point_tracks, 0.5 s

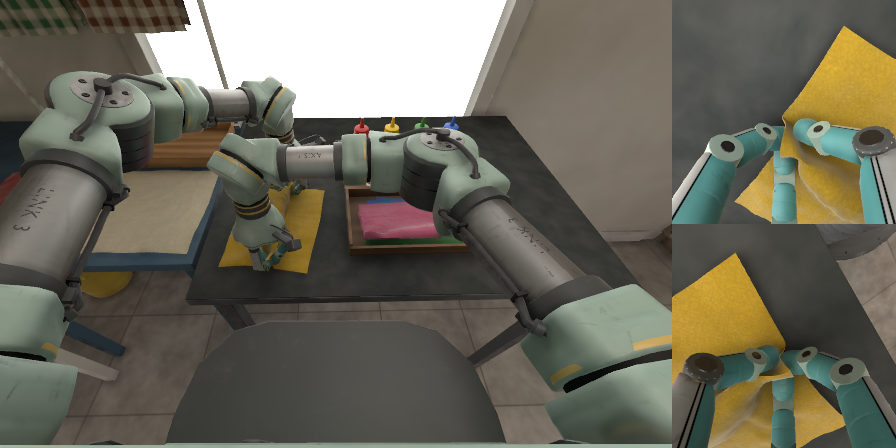R -142 79 582, 0 70 71, -92 28 -28, 3, tips 0 -12 145, 3 2 143, -11 6 143. L -119 -96 727, 1 58 81, 80 48 -35, 4, tips 0 17 144, 1 1 143, -9 -5 144. Base. Head 0 50. Camera 511, 0 -64 -77
0: (256.2, 219.8, 0.497)
1: (273.0, 258.6, 0.585)
2: (262.2, 262.1, 0.579)
3: (0.000, -0.012, 0.145)
4: (0.003, 0.002, 0.143)
5: (-0.011, 0.006, 0.143)
10: (282.2, 150.3, 0.629)
11: (293.0, 188.6, 0.723)
12: (286.3, 184.6, 0.731)
13: (0.000, 0.017, 0.144)
14: (0.001, 0.001, 0.143)
15: (-0.009, -0.005, 0.144)
base: (0.000, 0.000, 0.000)
head: (-0.001, 0.873)

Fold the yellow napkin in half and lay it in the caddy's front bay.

0: (252.9, 213.6, 0.483)
1: (269.6, 254.7, 0.571)
2: (260.0, 257.7, 0.565)
3: (0.000, -0.008, 0.143)
4: (-0.003, -0.001, 0.140)
5: (-0.006, 0.004, 0.141)
10: (280.0, 143.2, 0.616)
11: (290.7, 182.8, 0.710)
12: (284.9, 179.5, 0.717)
13: (0.000, 0.014, 0.143)
14: (-0.004, 0.002, 0.141)
15: (-0.003, -0.002, 0.141)
base: (0.000, 0.000, 0.001)
